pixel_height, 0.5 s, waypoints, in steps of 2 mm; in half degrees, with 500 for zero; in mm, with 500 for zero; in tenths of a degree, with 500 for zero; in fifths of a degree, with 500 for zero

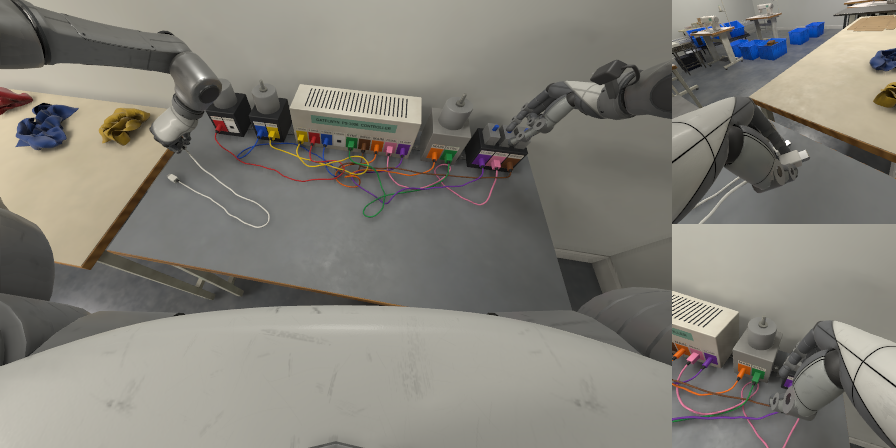R 393 342 410, -33 94 9, 26 0 96, 13, tips 15 30 134, 17 71 135, 7 47 80, -11 43 71. L -456 470 515, -29 90 31, 73 0 68, 5, tips 16 -35 134, 17 -65 136, 7 -48 67, -11 -47 60. Base. Head 0 62. Camera 1389, 0 88 47, 100 0 0

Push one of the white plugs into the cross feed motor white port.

R513131523500500500499t500499499i500500501m500500500r500499500 L202132461500572499495t503477492i504522491m500500501r500500500 B500500500
